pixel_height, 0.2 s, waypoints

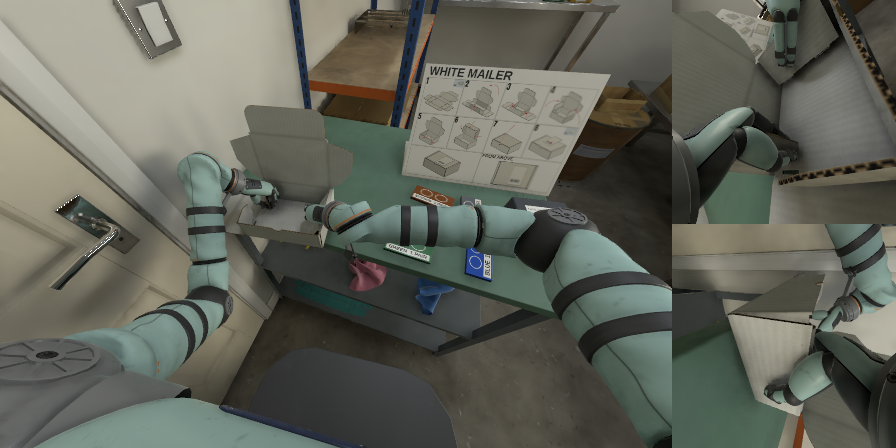R -47 464 378, 14 71 69, -97 -2 22, 28, tips 12 17 104, 18 59 105, 4 56 106. L -206 487 427, -1 99 14, -93 4 -37, 0, tips 12 -33 103, 16 -43 104, 4 -44 105. Base. Camera 502, -2 81 59, 100 3 0

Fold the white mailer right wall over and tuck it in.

R322212035500500500498t501502500i500499500m500500500 L270208002499500500500t503482493i500511495m500506496 B500500500
